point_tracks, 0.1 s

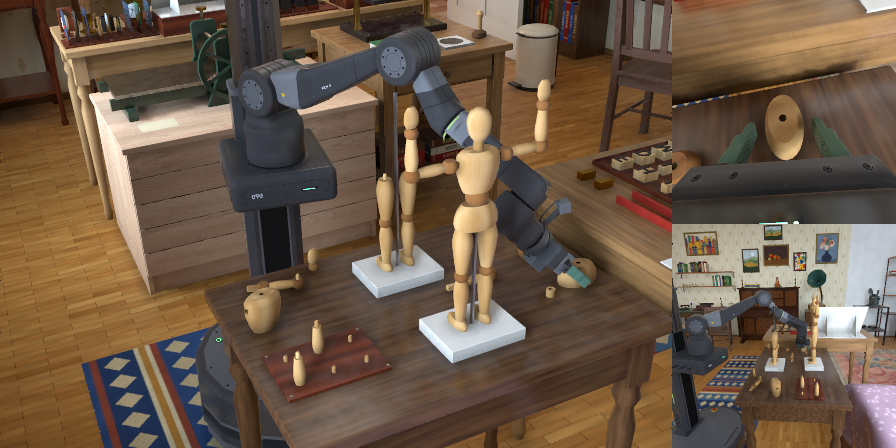R 489 97 1645, 71 50 50, 29 43 -85, 72. Base. Camera 1638, -5 -88 -46
0: (538.1, 241.5, 1.585)
1: (559.8, 259.6, 1.684)
2: (584.3, 281.2, 1.605)
base: (0.000, 0.000, 0.000)

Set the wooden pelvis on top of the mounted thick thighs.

0: (540.9, 243.8, 1.590)
1: (562.5, 261.8, 1.689)
2: (587.0, 283.3, 1.610)
